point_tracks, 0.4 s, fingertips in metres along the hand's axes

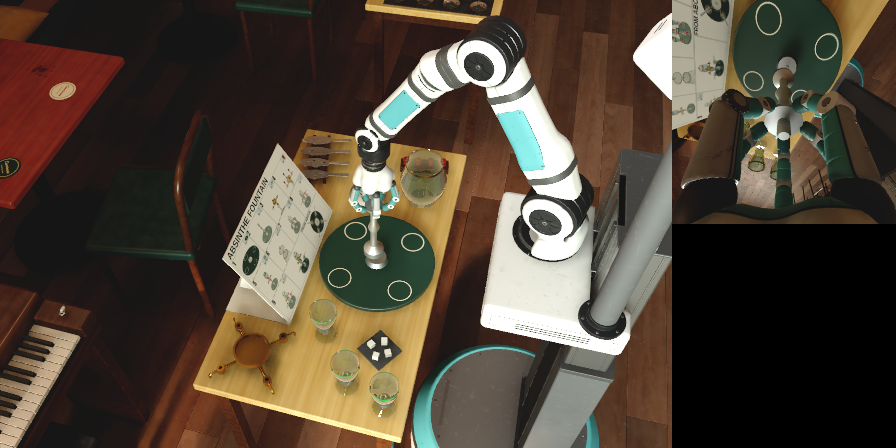R 99 -51 1728, 5 63 77, 66 57 -50, 42, tips 0 -30 146, 28 -9 146, 17 23 146, -17 23 146, -28 -9 146. Base. Camera 1609, -5 -62 -78
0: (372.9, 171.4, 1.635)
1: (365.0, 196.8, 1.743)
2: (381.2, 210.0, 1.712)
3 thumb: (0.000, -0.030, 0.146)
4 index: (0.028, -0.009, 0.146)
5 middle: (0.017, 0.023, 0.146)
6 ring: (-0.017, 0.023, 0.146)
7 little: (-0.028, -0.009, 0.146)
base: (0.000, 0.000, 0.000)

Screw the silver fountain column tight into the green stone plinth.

0: (376.2, 175.9, 1.672)
1: (370.2, 201.7, 1.778)
2: (382.3, 211.5, 1.754)
3 thumb: (0.000, -0.019, 0.141)
4 index: (0.013, -0.003, 0.139)
5 middle: (0.008, 0.010, 0.139)
6 ring: (-0.009, 0.010, 0.139)
7 little: (-0.013, -0.004, 0.140)
